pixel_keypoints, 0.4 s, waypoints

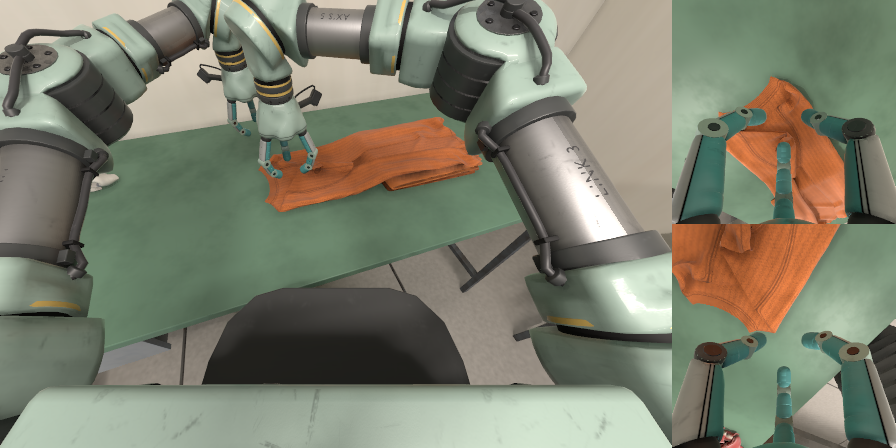R -103 -132 499, -2 56 83, 30 80 -52, 47, tips 0 -31 147, 27 16 147, -27 16 147. L -213 -266 602, -1 46 89, -30 -85 44, 46, tips 0 31 146, 27 -16 146, -26 -16 147. Base. Head 0 52. Camera 1274, 0 -61 -79

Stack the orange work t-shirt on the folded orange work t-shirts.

R441340530452399528448432517t500500500i500500500m500501500 L406289524425342524420370517t500500500i500500500m499499500 B500500500 E499500
